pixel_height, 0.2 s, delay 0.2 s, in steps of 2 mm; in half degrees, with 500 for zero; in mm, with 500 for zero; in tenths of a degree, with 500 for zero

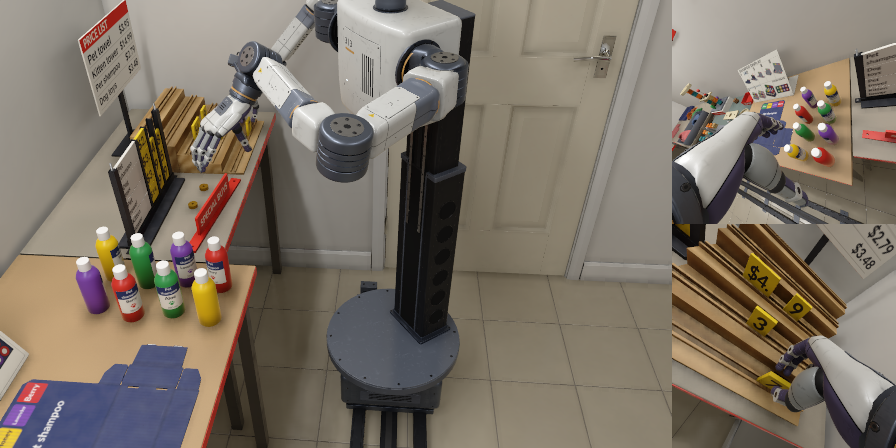R -332 1009 1922, 1 100 0, -100 1 9, 23, tips 15 28 124, 24 65 125, 6 66 125, -10 40 66, -21 39 59. L -267 707 1180, 0 100 0, 86 0 52, 96, tips 15 12 123, 21 -106 124, 4 -106 125, -13 -107 122, -28 -104 102. Base. Camera 1855, -1 61 79, 100 2 0

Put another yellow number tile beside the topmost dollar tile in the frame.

R247120418500500500486t500506500i500491500m500492500l500500500 L222154574 B500500500
